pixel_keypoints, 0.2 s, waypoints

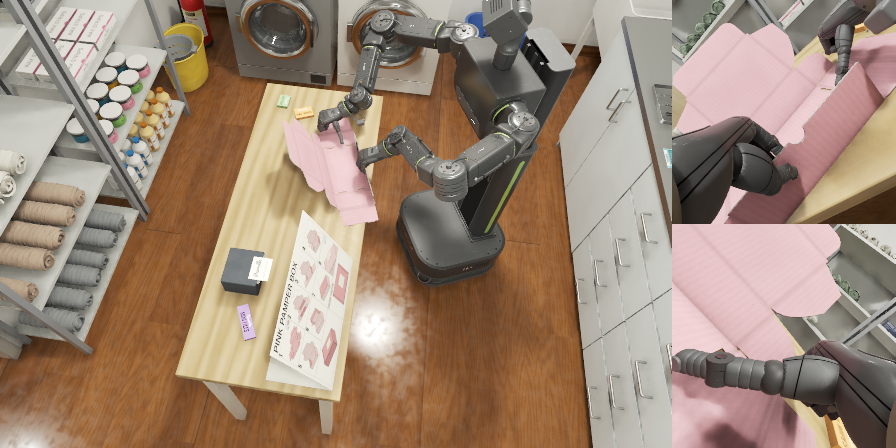R -54 -346 1891, -36 53 77, -88 7 -46, 27, tips 91 -5 63, 18 35 53, 4 34 54, -8 31 49, -18 32 46. L 103 -206 1766, -11 51 85, 99 7 9, 0, tips 16 -38 103, 18 -47 105, 2 -44 105, -10 -42 103, -25 -42 92. Base. Camera 1448, 1 -52 -86

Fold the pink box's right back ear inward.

R469311514464350508457349510t500500500i500500500m500498502r500500500l501498502 L532382504531415503525414503t505460466i498527484m502513492r501509496l501502499 B500500500
